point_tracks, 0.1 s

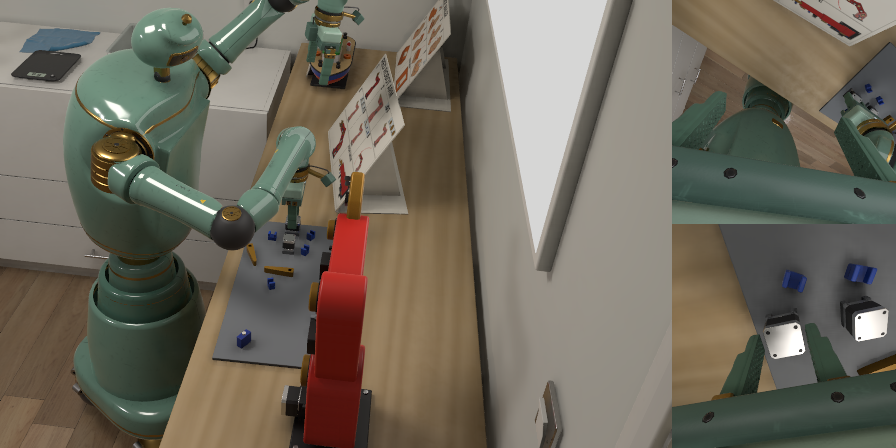R -104 -15 1841, -6 81 59, -8 58 -81, 43. L -46 -385 1860, -21 79 58, 28 62 -73, 110. Base. Camera 1128, 6 -81 -59
0: (293.8, 175.4, 1.771)
1: (294.0, 209.4, 1.867)
2: (290.9, 224.2, 1.816)
10: (326.1, 21.7, 1.790)
11: (323.4, 79.9, 1.812)
12: (309.7, 55.4, 1.907)
base: (0.000, 0.000, 0.000)

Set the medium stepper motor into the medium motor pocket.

0: (294.0, 178.4, 1.775)
1: (294.1, 212.2, 1.871)
2: (291.0, 227.0, 1.821)
10: (325.9, 21.6, 1.789)
11: (323.3, 79.9, 1.812)
12: (309.6, 55.4, 1.907)
